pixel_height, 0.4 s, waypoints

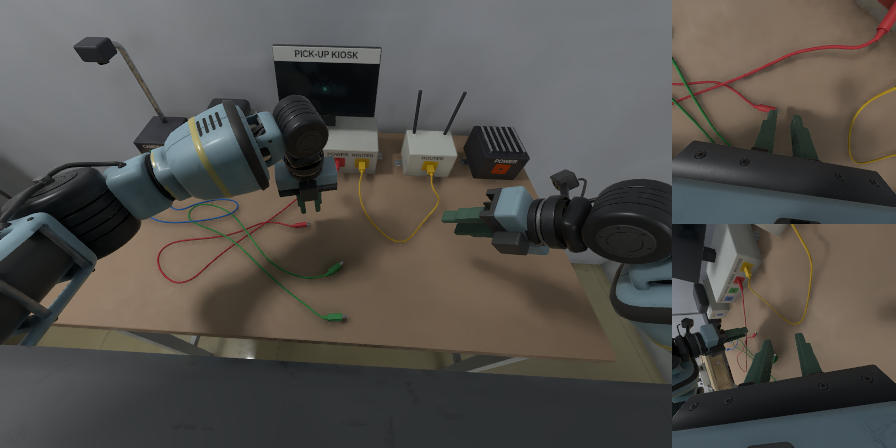R 211 380 267, -52 70 48, 73 66 -17, 32. L -57 456 366, -1 100 6, 98 0 18, 21. Base. Head 3 55. Camera 517, 0 82 57, 100 0 0

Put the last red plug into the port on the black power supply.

R456222137 L307209059493467499500 B500500500
